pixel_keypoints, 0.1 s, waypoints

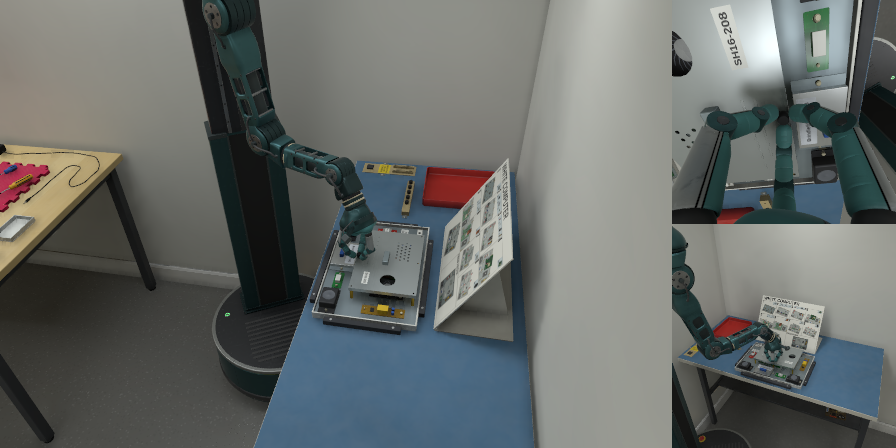R 64 79 1474, 4 79 62, -62 -46 63, 14, tips 0 -16 152, 13 7 153, -14 8 152. Base. Camera 1043, -5 -79 -62

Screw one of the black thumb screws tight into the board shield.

R521491500523544503521538498t500509496i488493494m511493494 B500500500
